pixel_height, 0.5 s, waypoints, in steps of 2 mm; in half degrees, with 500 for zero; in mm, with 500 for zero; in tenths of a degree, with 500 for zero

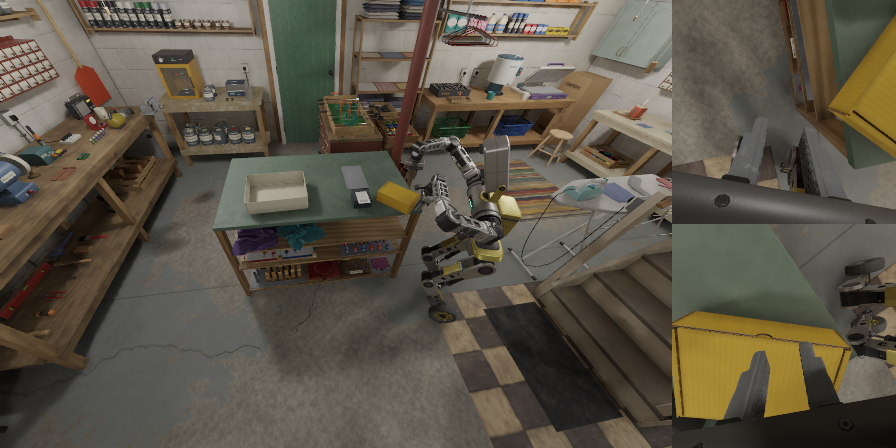R 527 901 1323, 3 100 -1, 96 -3 -27, 28. L 508 923 1045, -25 97 7, 26 0 97, 30. Base. Camera 1925, 2 72 70, 100 -3 0

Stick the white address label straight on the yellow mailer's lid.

R410176512500499500500 L416206501 B512499441
